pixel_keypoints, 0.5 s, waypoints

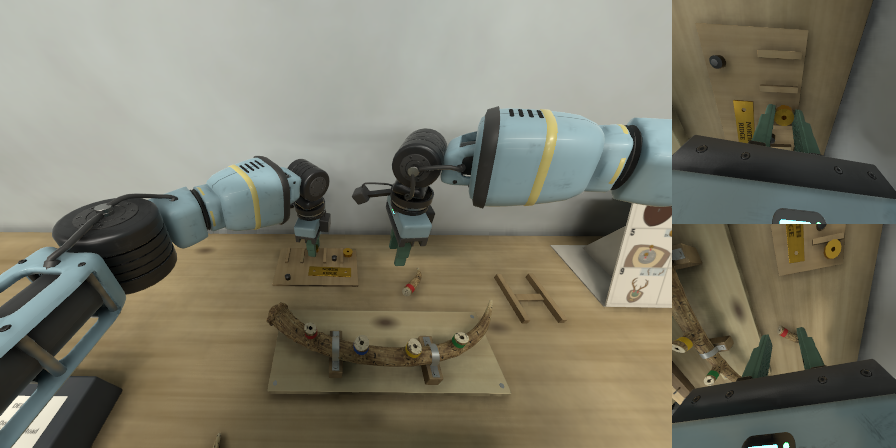R 127 58 498, 1 75 66, -5 -66 75, 36. L -59 62 639, 0 74 67, 19 -66 73, 25. Base. Head 0 42. Camera 1368, 0 -74 -67

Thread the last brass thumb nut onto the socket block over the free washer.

R539464622535539610532513601 L445451412454503419450518428 B500500500
